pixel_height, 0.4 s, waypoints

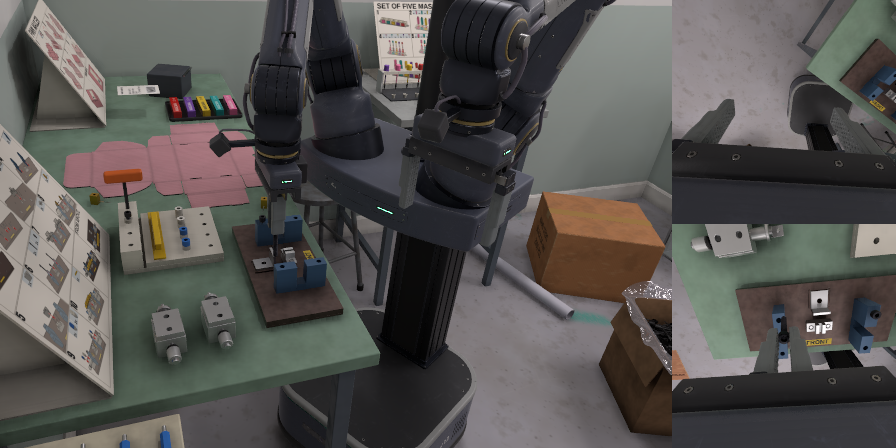R -63 485 781, 0 100 0, -34 0 94, 12. L 164 347 602, 0 100 0, -75 0 66, 110. Base. Camera 633, 4 52 85, 100 -7 0

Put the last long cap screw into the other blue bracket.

R283229140500500499488 L445214287500500500500
